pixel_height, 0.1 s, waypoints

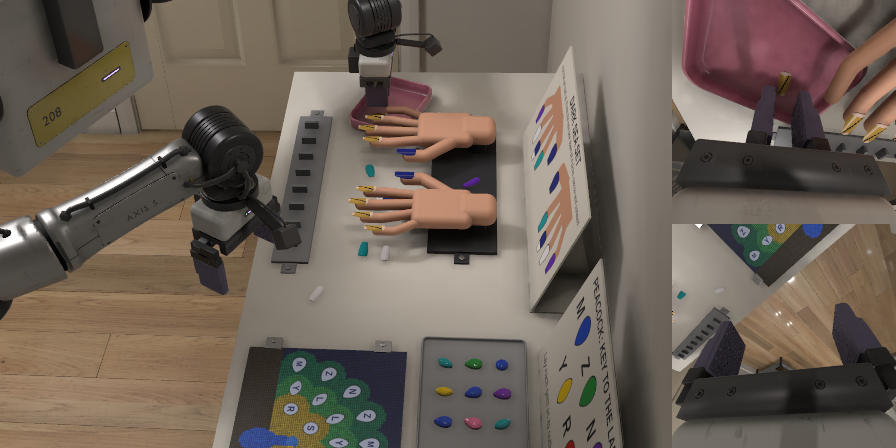R -178 957 1003, 0 100 0, -58 0 -81, 94. L 2 1182 1639, -1 100 1, -10 0 -99, 21. Base. Camera 1232, -4 67 74, 100 6 0

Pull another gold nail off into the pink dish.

R240255275 L375084088499500499500 B499500500
